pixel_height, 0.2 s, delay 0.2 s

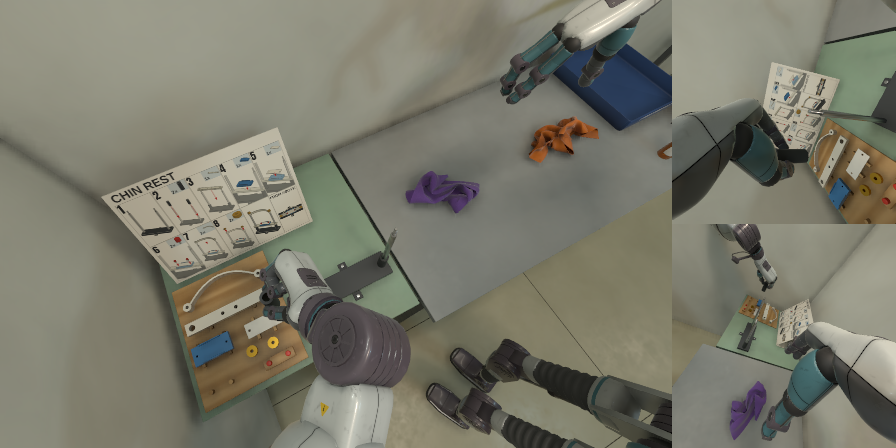R 376 402 446, 0 100 0, -98 0 -22, 119, tips 21 -14 152, 30 130 154, 6 130 155. L -126 540 99, -63 76 -13, 21 0 -98, 8, tips 21 -37 153, 25 -75 155, 9 -55 79. Base. Camera 837, -2 91 40, 100 2 0

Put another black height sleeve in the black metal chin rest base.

R550084435500500500500t500500500i500500500m500500500 L299267316500510500492t501490497i501510497m500500500 B500500500
